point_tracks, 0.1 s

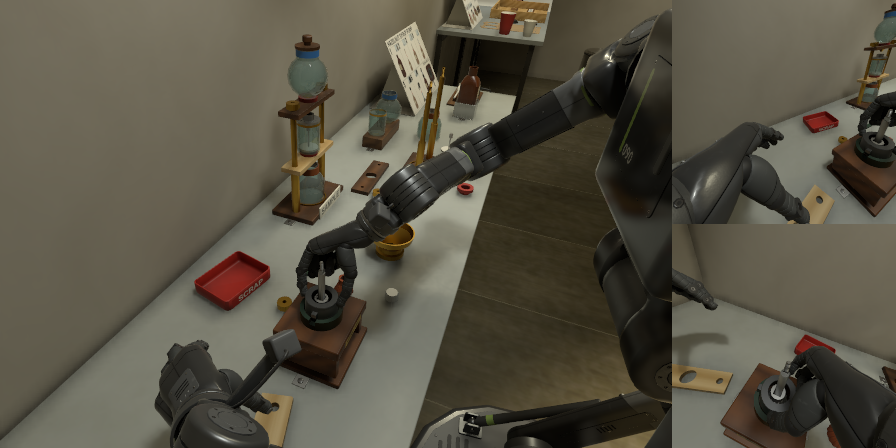R -24 117 729, -18 96 21, -93 -24 28, 33, tips 14 12 124, 15 77 125, 6 45 62, -10 43 56, -22 42 51. L -136 196 557, 18 37 91, 80 49 -35, 96, tips 15 12 123, 21 -106 124, 4 -106 125, -13 -107 122, -28 -104 102. Base. Camera 650, 2 -81 -58
0: (333.4, 224.4, 0.704)
1: (335.3, 297.6, 0.722)
2: (306.0, 288.6, 0.736)
3: (0.014, 0.012, 0.124)
4: (0.015, 0.077, 0.125)
5: (0.006, 0.045, 0.062)
6: (-0.010, 0.043, 0.056)
7: (-0.022, 0.042, 0.051)
10: (182.4, 371.0, 0.447)
11: (262.5, 405.1, 0.537)
12: (198.0, 349.4, 0.577)
13: (0.015, 0.012, 0.123)
14: (0.021, -0.106, 0.124)
15: (0.004, -0.106, 0.125)
16: (-0.013, -0.107, 0.122)
17: (-0.028, -0.104, 0.102)
base: (0.000, 0.000, 0.000)

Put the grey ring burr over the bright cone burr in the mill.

0: (333.5, 224.1, 0.703)
1: (331.2, 296.1, 0.723)
2: (310.2, 289.7, 0.734)
3: (0.016, 0.035, 0.121)
4: (0.018, 0.054, 0.120)
6: (-0.011, 0.042, 0.056)
7: (-0.021, 0.041, 0.051)
10: (182.4, 371.0, 0.447)
11: (262.4, 405.3, 0.537)
12: (197.9, 349.5, 0.577)
